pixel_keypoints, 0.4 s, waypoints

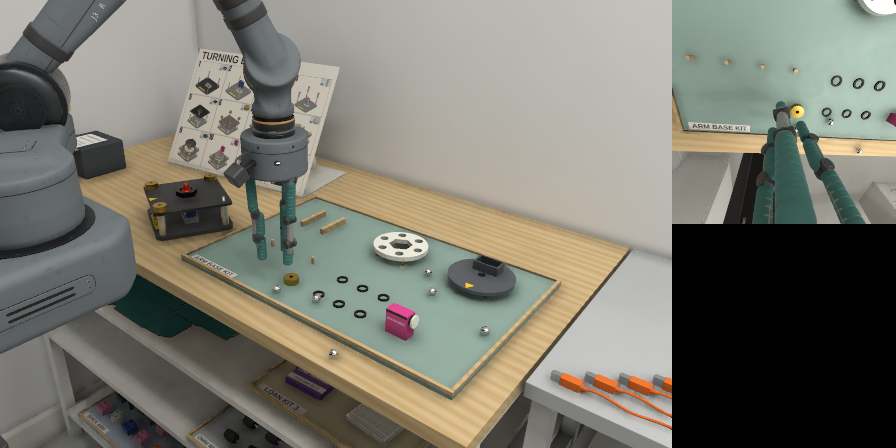R -94 43 967, -1 90 43, 99 -6 15, 37. Camera 1319, 1 -90 -43

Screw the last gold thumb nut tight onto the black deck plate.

R451452491436557488471549495
